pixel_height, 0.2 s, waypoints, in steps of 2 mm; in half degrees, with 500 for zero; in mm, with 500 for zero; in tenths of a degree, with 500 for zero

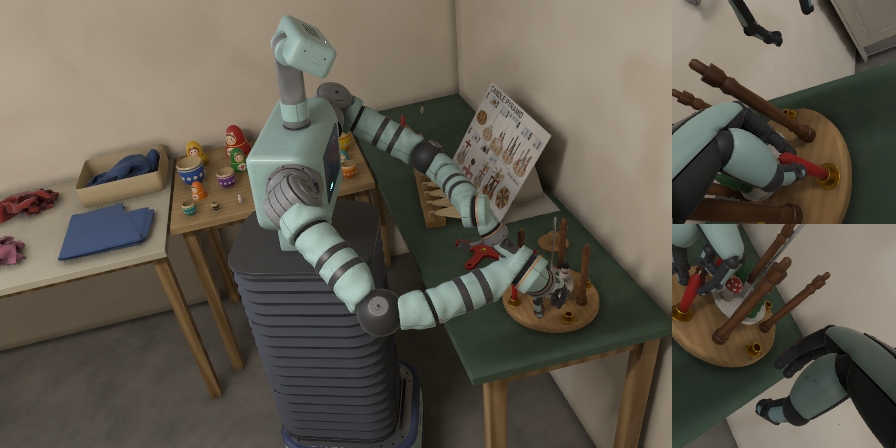R 311 955 952, 0 100 0, 82 0 57, 35, tips 12 15 104, 18 63 106, 4 63 105. L 278 1002 1101, 3 100 -1, -82 3 57, 4, tips 13 -27 105, 14 -48 106, 5 -38 53. Base. Camera 1897, -9 57 82, 99 16 0

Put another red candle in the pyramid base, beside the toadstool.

R547307471500500500499t500500500i500500500m500500500 L515281446500500500496t501486495i502514494m500500500 B500500500
